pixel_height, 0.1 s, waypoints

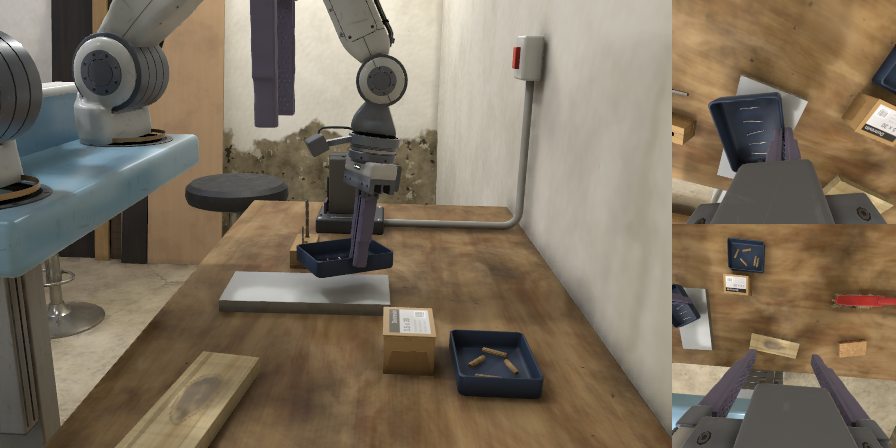R -50 52 553, 0 100 0, -8 0 -100, 80. L 33 291 872, -12 99 -5, 41 0 -91, 2. Camera 367, 0 27 96, 100 -1 0

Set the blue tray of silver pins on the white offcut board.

R275105315 L326257077500532500498
